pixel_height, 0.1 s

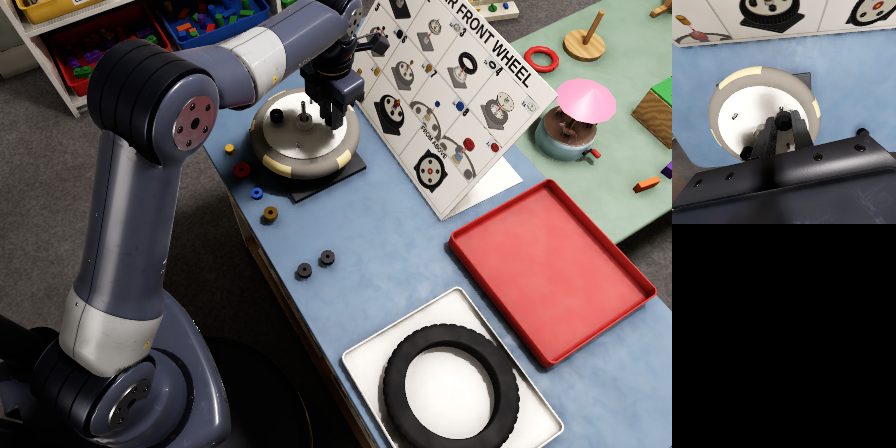R -6 717 605, -1 100 0, 65 0 -76, 23. Base. Camera 843, 0 88 47, 100 0 0

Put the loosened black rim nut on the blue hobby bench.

R326122134500526500477 B500500500
